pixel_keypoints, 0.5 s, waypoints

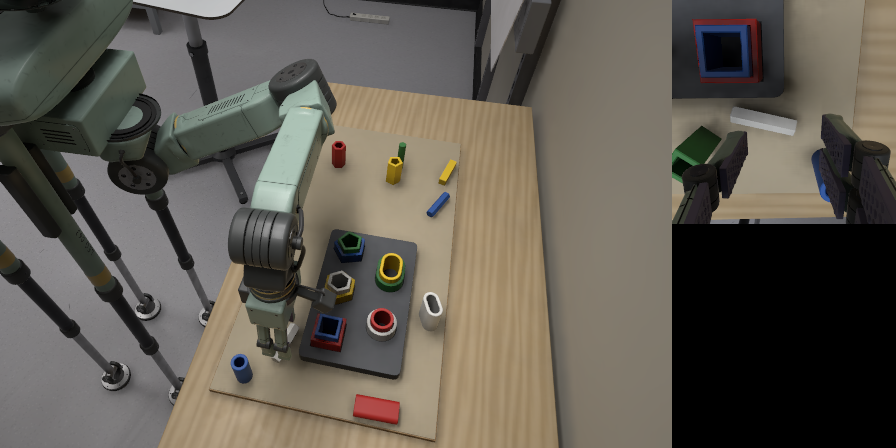R -84 169 763, 0 62 79, -22 77 -60, 52. Base. Camera 820, 0 -62 -79

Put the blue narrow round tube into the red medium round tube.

R386637479408659482392724481 B500500500
